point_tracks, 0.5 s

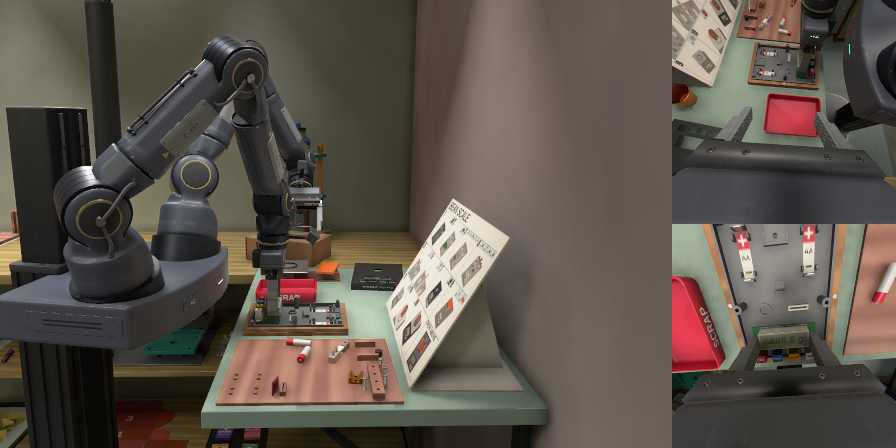R -137 168 1201, -1 98 19, 3 19 -98, 69. L -95 13 1403, 2 83 -56, -100 0 -3, 90. Base. Camera 443, 1 -98 -19
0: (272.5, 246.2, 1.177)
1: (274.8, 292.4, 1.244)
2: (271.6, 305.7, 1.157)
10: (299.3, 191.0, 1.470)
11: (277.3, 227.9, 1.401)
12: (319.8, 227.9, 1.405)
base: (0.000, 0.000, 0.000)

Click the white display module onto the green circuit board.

0: (272.5, 252.6, 1.180)
1: (274.6, 299.4, 1.239)
2: (272.0, 310.8, 1.167)
10: (299.3, 191.1, 1.470)
11: (277.3, 228.0, 1.401)
12: (319.8, 227.9, 1.405)
